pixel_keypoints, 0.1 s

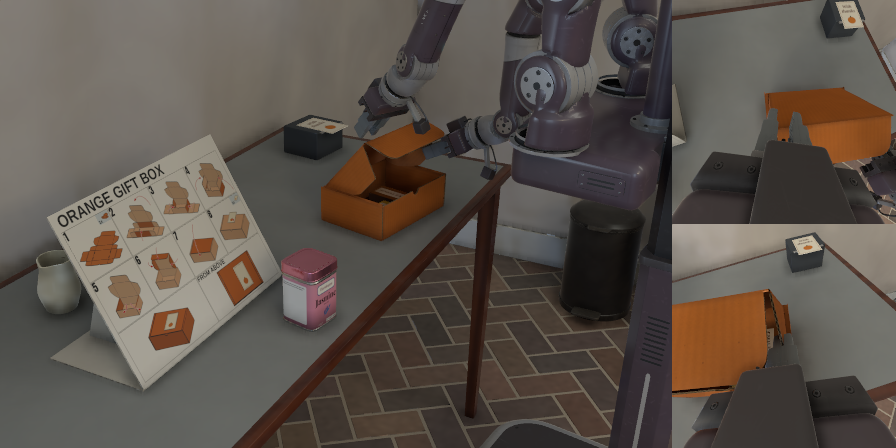R 212 -163 1923, -68 22 70, 61 -36 71, 2. L 63 -196 1751, -39 45 80, 82 -24 53, 20. Base. Camera 1579, 0 -90 -43

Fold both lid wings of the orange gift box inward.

R635367500591392501594389499 L554293529541345526526349528 B500500500
